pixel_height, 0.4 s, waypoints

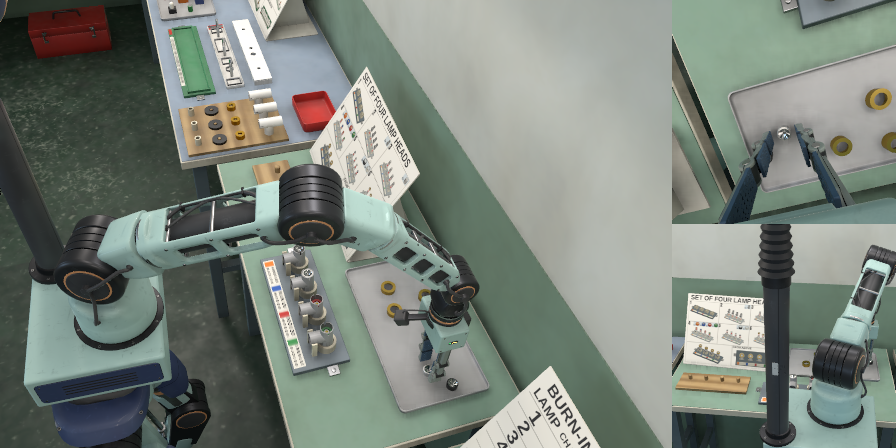R 237 1142 678, -1 100 0, -29 0 96, 40. Base. Camera 1182, 3 73 68, 100 -4 0

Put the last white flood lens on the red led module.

R429364033500500500500
